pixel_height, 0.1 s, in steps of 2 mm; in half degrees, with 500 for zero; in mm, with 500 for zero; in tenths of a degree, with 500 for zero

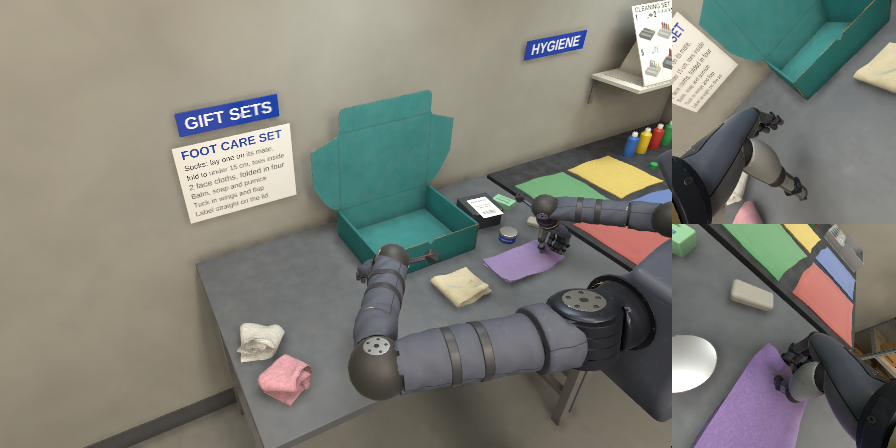R 646 993 1215, -10 99 -4, 87 11 48, 10, tips 16 37 123, 21 61 125, 4 63 125, -12 60 122, -28 62 110. L 84 845 876, 0 100 0, 25 0 -97, 96, tips 15 13 123, 21 -106 124, 4 -106 125, -13 -107 121, -27 -101 104. Base. Camera 1809, -2 58 81, 100 3 0

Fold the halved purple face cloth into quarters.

R544249406500500500490t501514495i500492498m500497499r500499500l500499500 L380292482500500500500t500500500i500500500m500499499r500500500l499497498 B500500500
